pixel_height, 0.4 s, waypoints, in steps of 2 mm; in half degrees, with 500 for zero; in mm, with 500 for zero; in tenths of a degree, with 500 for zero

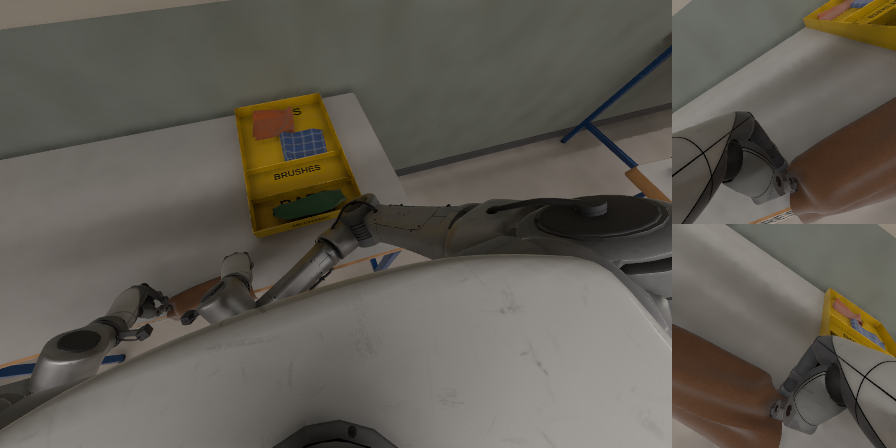R -264 643 142, -7 100 -2, -29 0 96, 0, tips 17 39 134, 18 54 135, 7 49 68, -11 46 60. L -460 644 71, 7 100 3, 42 0 -91, 0, tips 17 -41 135, 18 -54 135, 7 -48 68, -11 -47 60. Base. Camera 1462, 0 90 44, 100 0 0

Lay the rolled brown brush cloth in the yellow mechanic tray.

R242276409500500500500t506543477i509460473m500500500 L165303408500500500501t507454474i510542472m500500500r500500500 B500500500
